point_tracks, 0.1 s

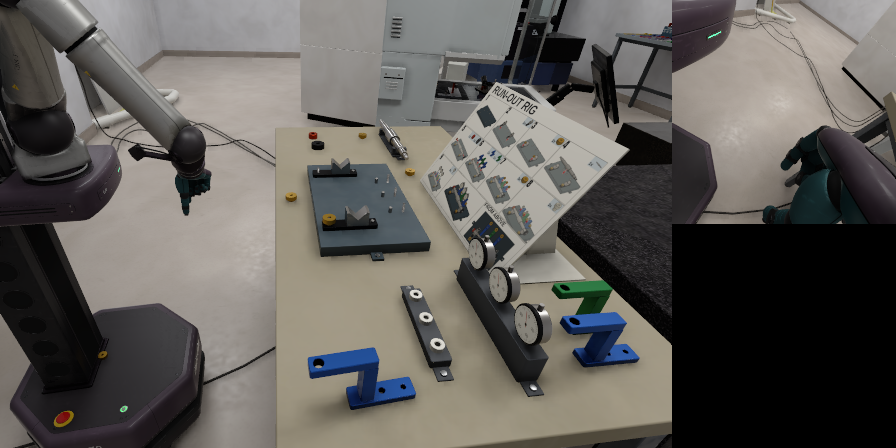R -380 -51 982, -18 84 51, -20 -54 82, 28, tips 15 17 124, 15 76 126, 6 44 74, -10 40 66, -21 39 60. Base. Camera 1331, 4 -84 -55
0: (185.3, 159.6, 0.920)
1: (185.4, 207.8, 0.962)
2: (187.6, 198.5, 1.001)
3: (0.015, 0.017, 0.124)
4: (0.015, 0.076, 0.126)
5: (0.006, 0.044, 0.074)
6: (-0.010, 0.040, 0.066)
7: (-0.021, 0.039, 0.060)
base: (0.000, 0.000, 0.000)

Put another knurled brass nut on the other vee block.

0: (187.5, 169.7, 0.934)
1: (187.6, 216.7, 0.977)
2: (189.6, 207.2, 1.016)
5: (0.007, 0.044, 0.074)
